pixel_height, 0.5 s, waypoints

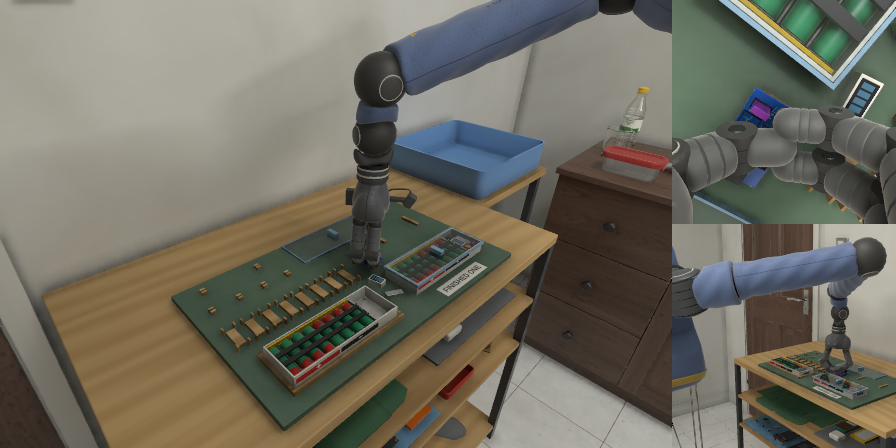R 69 490 705, 0 100 -4, -25 -4 -97, 0, tips 0 -4 153, 15 3 154, -15 3 156. Base. Camera 520, 0 50 87, 100 -1 0

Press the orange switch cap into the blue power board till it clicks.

R367254041500500501501t500510496i500491498m500491496 B500500500
